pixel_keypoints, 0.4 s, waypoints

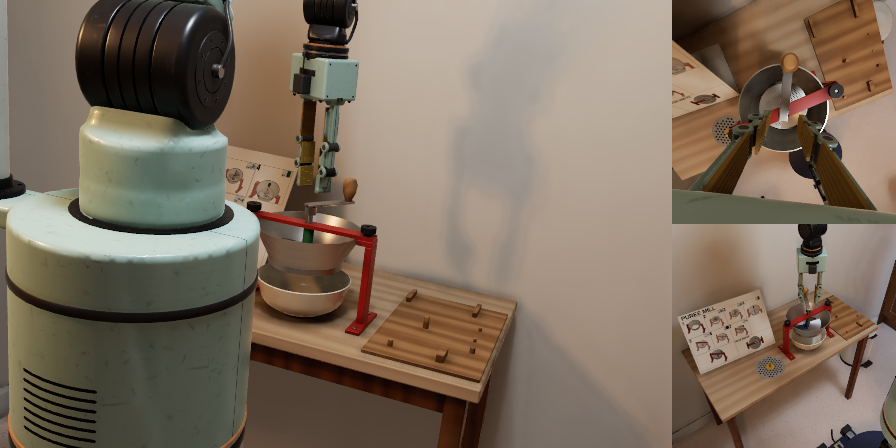R -44 -95 1522, -10 96 28, 60 28 -75, 50. Camera 623, 11 -95 -28

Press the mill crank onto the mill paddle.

R483344499467426499488438501
